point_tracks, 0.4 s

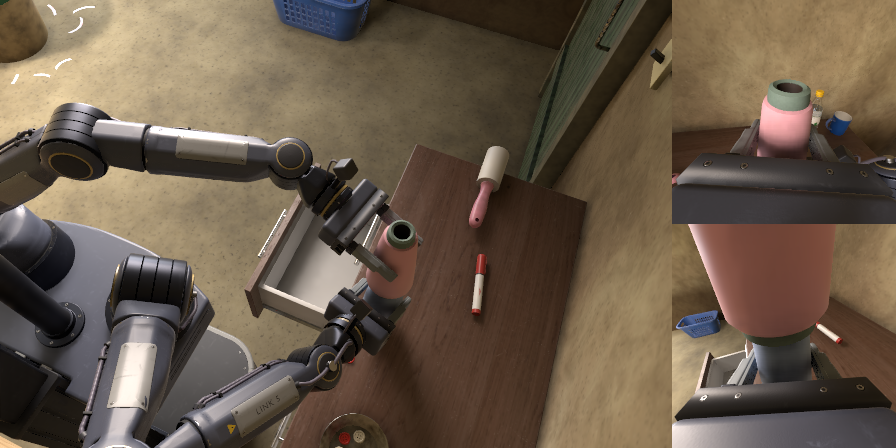R 95 123 933, 58 -44 69, 78 56 -30, 67. L 100 50 779, 77 64 -5, -60 69 -41, 62. Camera 1879, 3 -51 -86
0: (350.0, 328.5, 0.851)
1: (367.8, 276.4, 0.946)
2: (406.0, 304.6, 0.920)
10: (340.1, 205.6, 0.785)
11: (385.6, 275.3, 0.762)
12: (415.0, 236.7, 0.796)

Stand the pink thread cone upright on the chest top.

0: (349.7, 328.6, 0.850)
1: (369.6, 278.1, 0.944)
2: (403.7, 303.1, 0.921)
10: (343.0, 200.3, 0.784)
11: (390.1, 267.7, 0.761)
12: (415.5, 234.9, 0.794)
